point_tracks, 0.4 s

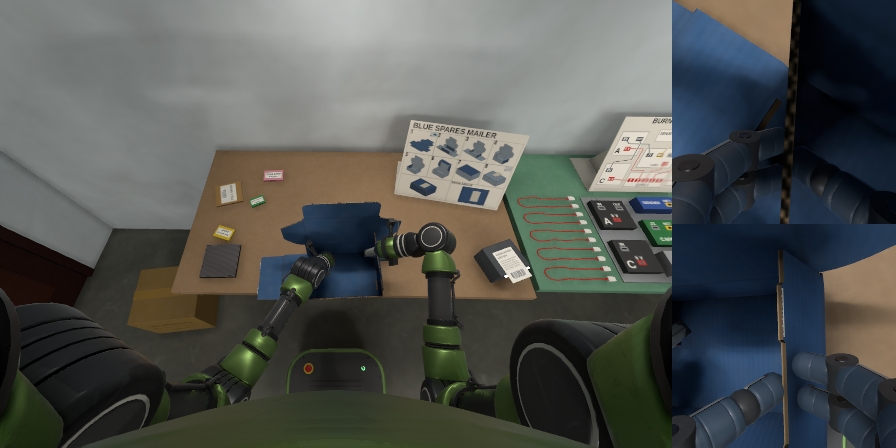R 128 97 854, -21 26 94, 98 1 21, 4, tips 0 -7 141, 12 14 145, -12 15 146. L -77 150 986, -27 20 94, 85 -40 33, 0, tips 0 10 145, 12 -5 147, -12 -4 144. Base. Head 0 60. Camera 1771, 0 -50 -87
0: (391.3, 247.2, 0.740)
1: (372.3, 254.0, 0.851)
2: (379.5, 253.9, 0.856)
3: (0.000, -0.007, 0.141)
4: (0.012, 0.014, 0.145)
5: (-0.012, 0.015, 0.146)
10: (321.0, 262.7, 0.873)
11: (316.2, 263.5, 0.989)
12: (311.3, 266.0, 0.983)
13: (0.000, 0.010, 0.145)
14: (0.012, -0.005, 0.147)
15: (-0.012, -0.004, 0.144)
base: (0.000, 0.000, 0.000)
head: (-0.001, 1.049)

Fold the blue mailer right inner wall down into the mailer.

0: (379.1, 256.7, 0.739)
1: (355.0, 265.2, 0.840)
2: (368.8, 258.8, 0.859)
3: (0.000, -0.023, 0.144)
4: (0.012, 0.024, 0.146)
5: (-0.012, 0.023, 0.146)
10: (320.3, 264.1, 0.882)
11: (315.4, 264.9, 0.999)
12: (310.5, 267.5, 0.992)
13: (0.000, 0.000, 0.141)
14: (0.012, 0.003, 0.143)
15: (-0.012, 0.001, 0.143)
